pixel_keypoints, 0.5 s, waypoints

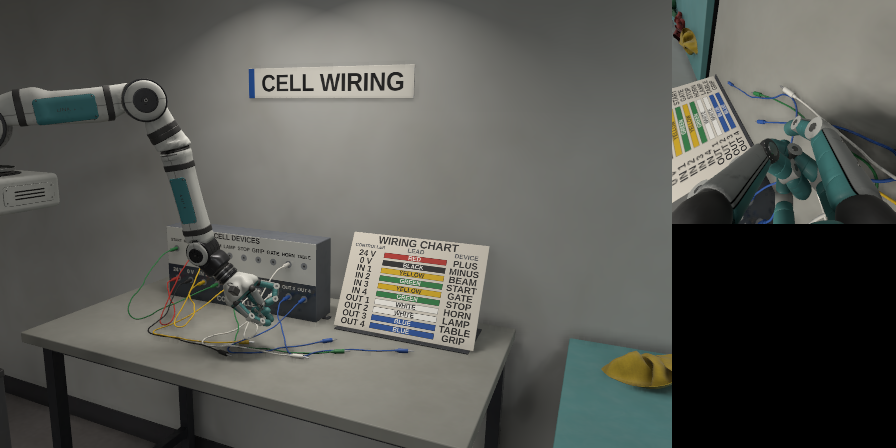R -179 252 1477, 69 72 4, -48 42 77, 21, tips 0 28 98, 13 -4 146, -7 -11 122, -8 11 146, -26 -8 109. Base. Camera 643, 1 -98 -20

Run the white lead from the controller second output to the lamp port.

R404618502438664497433670502t500499501i501500500m498498497r500500500l500500500 B500500500
